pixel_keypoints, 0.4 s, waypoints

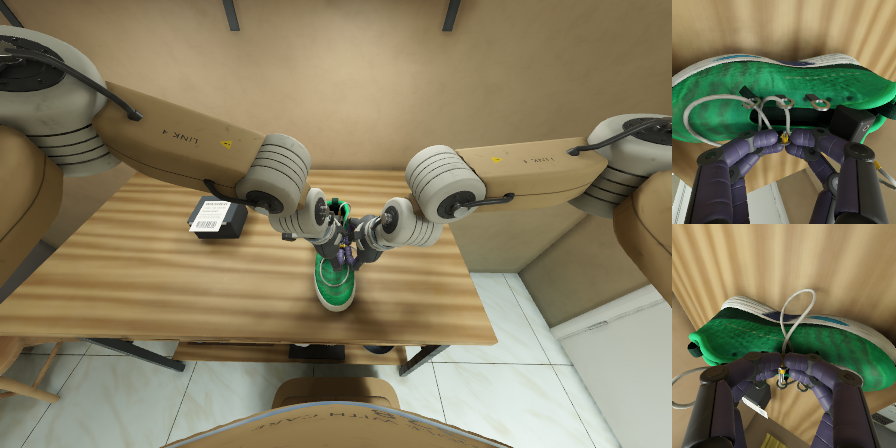R 25 55 536, -34 24 91, 0 97 -26, 1, tips 0 -9 130, 0 8 131. L 14 55 535, 28 31 91, -4 -94 34, 13, tips 0 15 130, 0 -14 131. Base. Head 0 48. Camera 520, 0 -67 -75

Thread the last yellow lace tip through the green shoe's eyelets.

R534519500510528498510537502t500503498i500493495 L488512500504527496505539504t500494501i500507500 B500500500 E500499
